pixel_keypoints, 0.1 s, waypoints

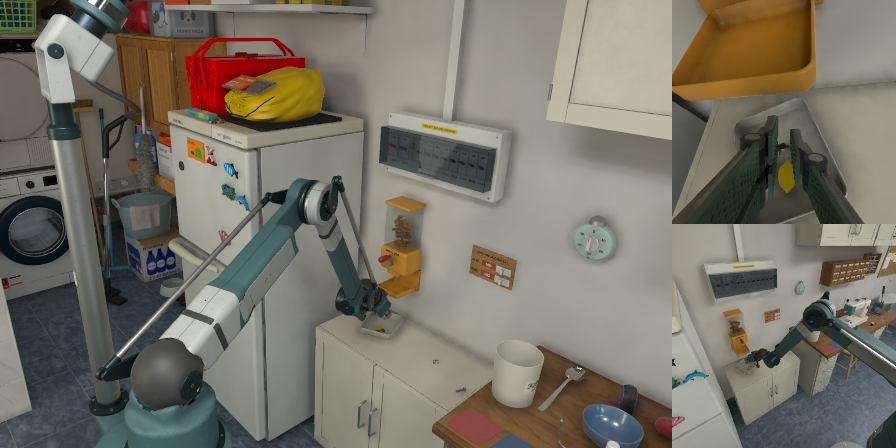R 209 374 2167, 32 43 84, 68 51 -52, 15. Camera 1845, 3 -93 -37

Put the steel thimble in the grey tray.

R539617527544626525548631528
